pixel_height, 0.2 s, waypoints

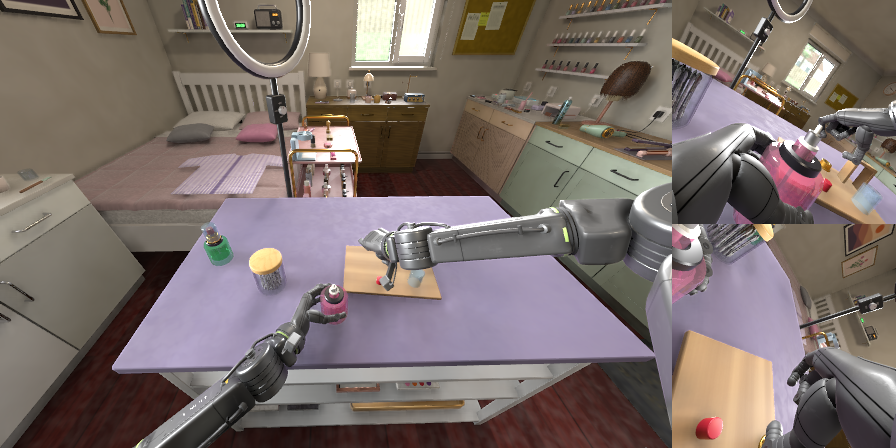R 109 440 416, 23 90 36, -69 -11 71, 26, tips 13 13 91, 13 67 92, 5 36 62, -8 34 56, -18 32 50. L 2 472 301, 91 22 34, 33 10 -94, 56, tips 13 -4 104, 17 -73 105, 3 -73 105, -11 -74 102, -23 -70 92. Base. Camera 521, 0 62 78, 100 0 0

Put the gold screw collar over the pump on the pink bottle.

R385249069484511513500i500500500m500500499l500500500 L335300049500500500485t501465493i500518499m501509499r500505500l501504501 B500500500
